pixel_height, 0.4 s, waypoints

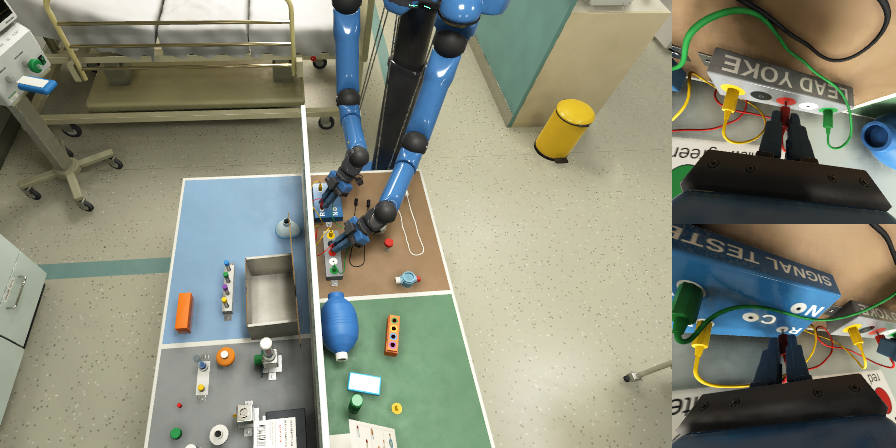R 12 1270 940, -53 76 -37, 58 0 -82, 13. L 55 1267 748, -71 67 -22, 27 -3 -96, 13. Base. Camera 1338, 4 83 55, 100 -4 0

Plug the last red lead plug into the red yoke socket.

R324203062501500500487 L335246066501500499487 B500500500
